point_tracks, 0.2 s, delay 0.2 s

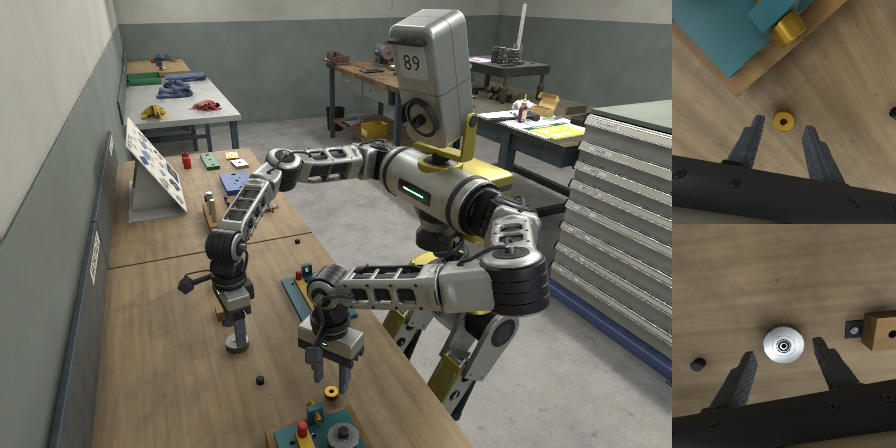R -215 228 995, 1 90 44, -48 -39 79, 64. L -9 291 865, 1 89 45, -86 -23 46, 44. Base. Camera 690, 0 -90 -44
0: (228.6, 282.6, 0.942)
1: (241.0, 341.2, 0.962)
2: (228.6, 318.9, 1.028)
10: (329.3, 328.4, 0.812)
11: (315.7, 373.0, 0.880)
12: (345.0, 386.1, 0.851)
base: (0.000, 0.000, 0.000)

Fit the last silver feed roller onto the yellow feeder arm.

0: (229.7, 293.1, 0.953)
1: (241.9, 350.7, 0.973)
2: (229.7, 328.1, 1.039)
10: (329.3, 328.3, 0.812)
11: (315.6, 372.9, 0.880)
12: (345.0, 386.0, 0.851)
